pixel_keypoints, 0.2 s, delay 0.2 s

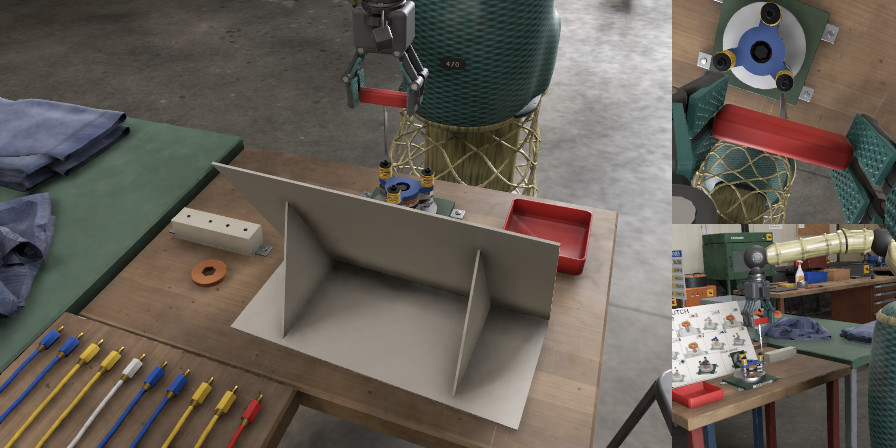R 78 -199 944, 6 78 62, -93 -18 33, 83. Camera 658, -7 -78 -62

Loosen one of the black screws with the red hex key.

R544207491574324492518313491
